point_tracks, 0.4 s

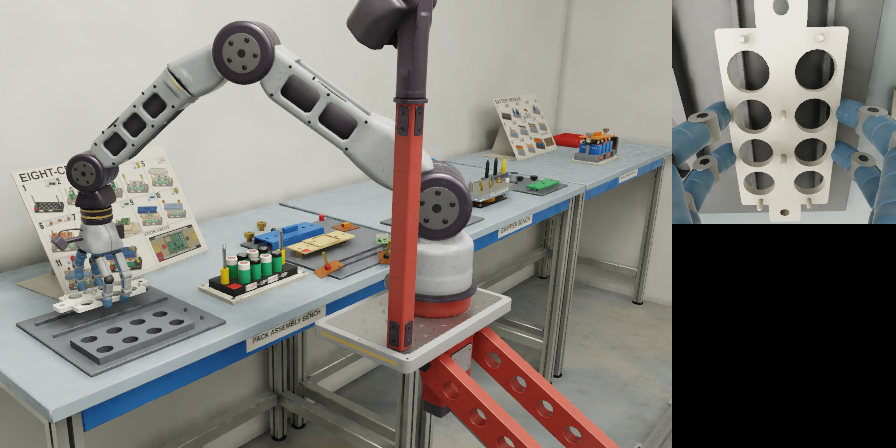R -469 137 1321, -2 96 29, -75 -21 63, 74, tips 19 -45 147, 18 45 147, -18 44 146, -18 -45 146. Base. Camera 1430, 1 -96 -29
0: (97.5, 234.2, 1.287)
1: (114.8, 297.5, 1.292)
2: (90.2, 284.8, 1.350)
3: (0.019, -0.045, 0.147)
4: (0.018, 0.045, 0.147)
5: (-0.018, 0.044, 0.146)
6: (-0.018, -0.045, 0.146)
base: (0.000, 0.000, 0.000)

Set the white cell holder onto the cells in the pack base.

0: (111.2, 193.8, 1.282)
1: (126.5, 256.5, 1.292)
2: (105.2, 247.3, 1.341)
3: (0.019, -0.022, 0.143)
4: (0.018, 0.010, 0.139)
5: (-0.018, 0.009, 0.139)
6: (-0.018, -0.009, 0.139)
